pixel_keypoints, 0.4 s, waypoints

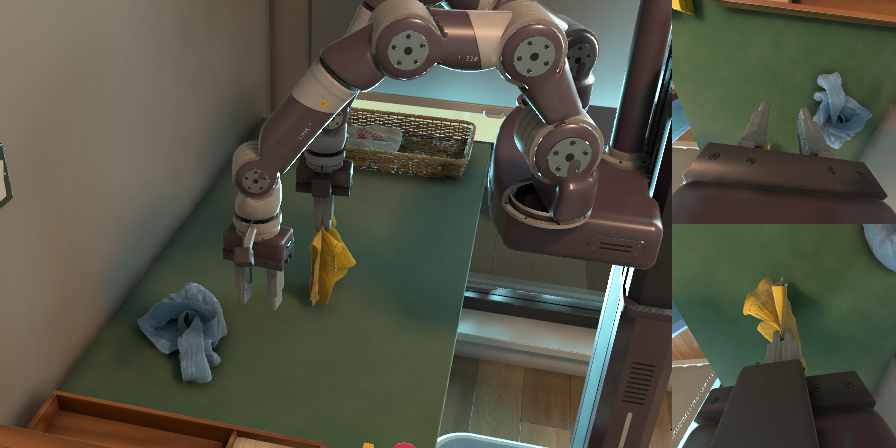R -23 -2 1529, -3 85 53, -99 -9 9, 4. L -117 112 1297, -2 85 53, -95 -19 26, 39. Base. Camera 1744, 2 -85 -53

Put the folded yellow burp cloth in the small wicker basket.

R511356572515442566502436572 L421509500 B500500500
